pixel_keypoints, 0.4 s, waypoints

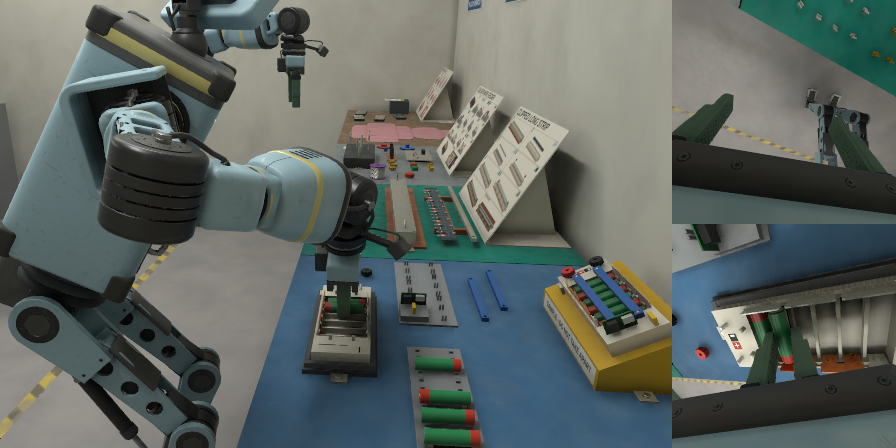R 13 130 928, 0 82 57, -7 57 -82, 17. L -116 -344 1577, -2 95 32, 16 32 -93, 110. Base. Camera 1257, 2 -95 -32

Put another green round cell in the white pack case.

R509530500508601507506633493 L457248500 B500500500
